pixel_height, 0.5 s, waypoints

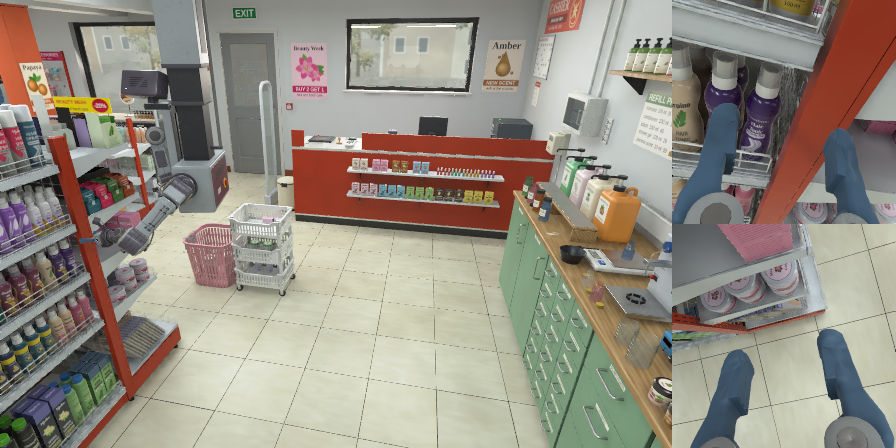R -925 793 1906, -53 84 12, 22 0 97, 46. L -1063 746 1524, -96 16 24, 25 1 97, 60. Base. Camera 934, 0 41 91, 100 0 0

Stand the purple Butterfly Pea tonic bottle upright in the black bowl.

R159213141500500499500 L085235196505495517500 B500500500
